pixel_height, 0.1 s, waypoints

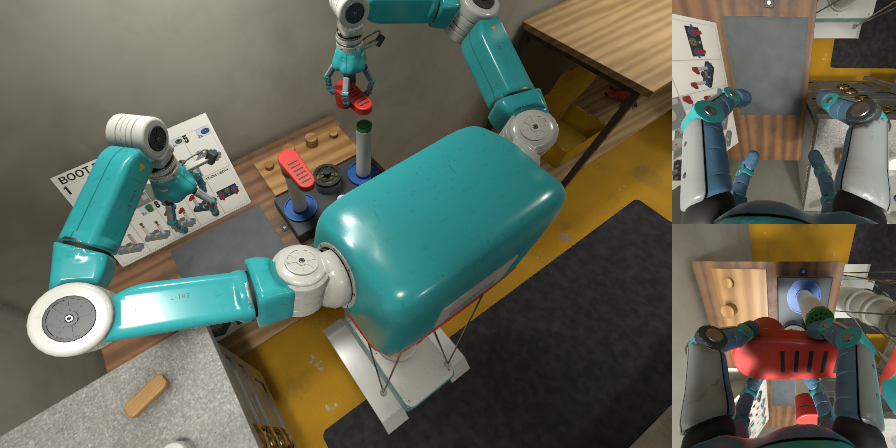R 3 582 758, -1 100 2, -21 1 -98, 66, tips 0 -41 123, 39 0 123, 0 39 122, -42 0 123. L -343 604 424, 1 100 1, 98 -1 -20, 87, tips 0 50 123, 50 0 123, 0 -50 123, -49 0 123. Base. Camera 914, -5 85 53, 100 6 0

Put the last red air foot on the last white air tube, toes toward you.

R358096332499500500486t500532488i458500479m500457479r545500479 L192208310500500500499t500500500i500500500m500500500r500500500 B500500501
